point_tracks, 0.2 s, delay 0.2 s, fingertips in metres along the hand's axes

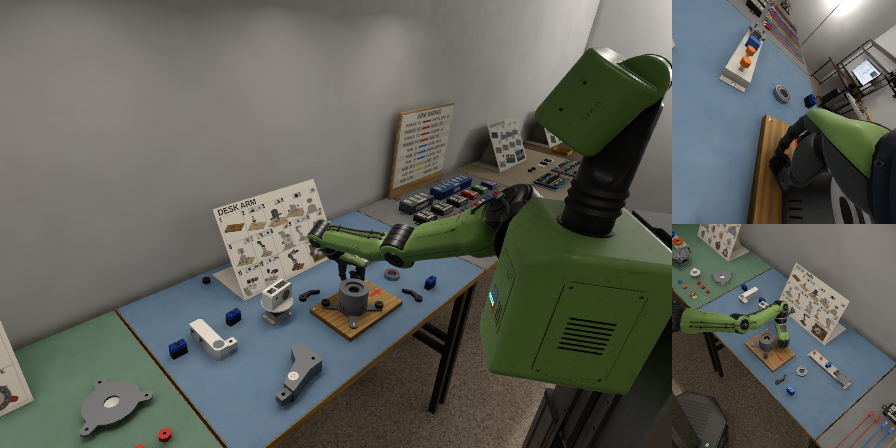R 49 200 1323, 1 96 29, 92 -12 38, 7, tips 5 32 124, 24 62 126, 6 45 69, -10 42 62. Base. Camera 826, 6 -88 -46
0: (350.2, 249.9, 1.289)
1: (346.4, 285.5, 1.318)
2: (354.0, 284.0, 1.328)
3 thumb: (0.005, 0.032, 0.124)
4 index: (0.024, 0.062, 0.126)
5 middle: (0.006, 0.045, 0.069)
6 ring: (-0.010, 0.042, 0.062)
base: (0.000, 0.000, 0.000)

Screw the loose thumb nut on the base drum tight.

0: (350.1, 249.8, 1.288)
1: (347.2, 285.3, 1.319)
2: (352.9, 284.1, 1.327)
3 thumb: (0.016, 0.036, 0.123)
4 index: (0.016, 0.058, 0.124)
